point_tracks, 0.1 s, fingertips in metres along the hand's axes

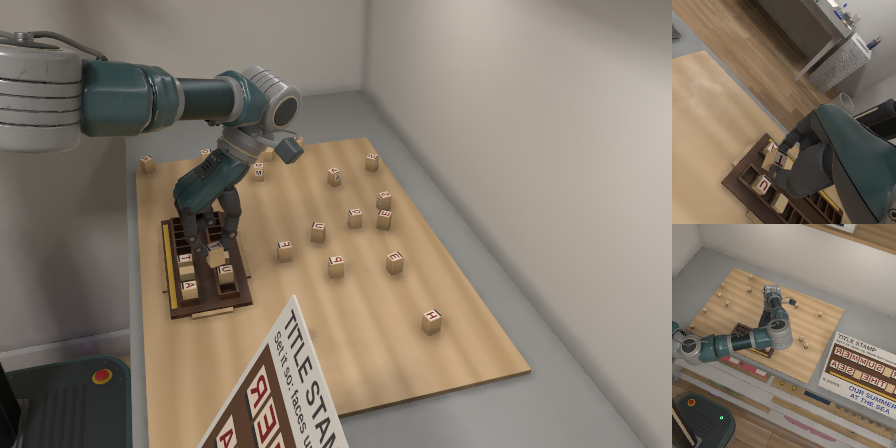R -176 31 870, -1 82 57, -86 28 -43, 9, tips 15 29 124, 15 61 126, 7 45 63, -10 42 56, -22 42 51. Base. Camera 643, 1 -82 -58
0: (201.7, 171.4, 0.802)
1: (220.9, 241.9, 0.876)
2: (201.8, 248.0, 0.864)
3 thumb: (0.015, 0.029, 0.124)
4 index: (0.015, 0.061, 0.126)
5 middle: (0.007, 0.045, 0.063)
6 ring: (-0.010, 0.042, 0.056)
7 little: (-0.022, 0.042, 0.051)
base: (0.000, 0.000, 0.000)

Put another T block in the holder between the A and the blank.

0: (178.3, 178.3, 0.816)
1: (196.3, 248.7, 0.887)
2: (182.3, 251.4, 0.882)
3 thumb: (0.017, 0.044, 0.120)
4 index: (0.018, 0.046, 0.121)
6 ring: (-0.011, 0.044, 0.055)
7 little: (-0.021, 0.041, 0.051)
